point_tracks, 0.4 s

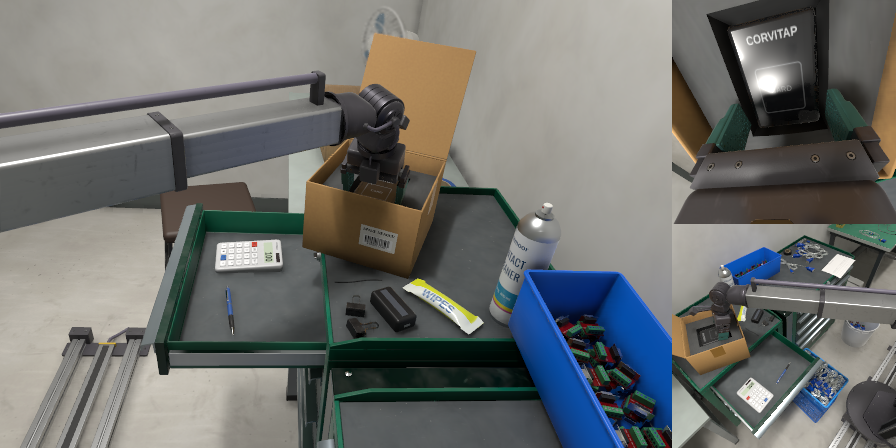R 74 -69 964, 1 66 75, 94 25 -24, 94. Camera 690, 9 -84 -54
0: (376.1, 138.5, 0.874)
1: (345.5, 180.5, 0.978)
2: (401.7, 194.4, 0.950)

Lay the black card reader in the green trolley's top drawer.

0: (375.7, 143.5, 0.879)
1: (345.3, 184.7, 0.983)
2: (401.2, 198.7, 0.956)
